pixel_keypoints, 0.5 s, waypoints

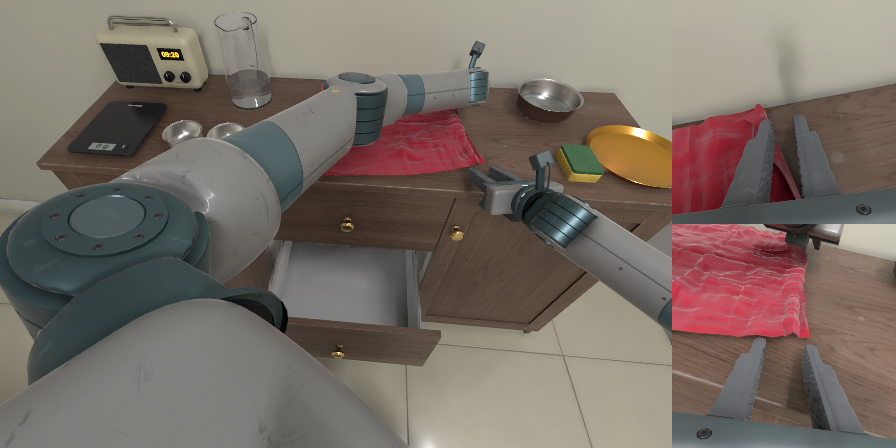R 325 -111 753, -9 -43 90, 99 -8 6, 38. L 327 -386 978, 14 -35 93, 99 12 -10, 20. Camera 1341, 0 -63 -78

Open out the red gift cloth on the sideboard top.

R680442480634417482663413483 L623287483628291484602288487
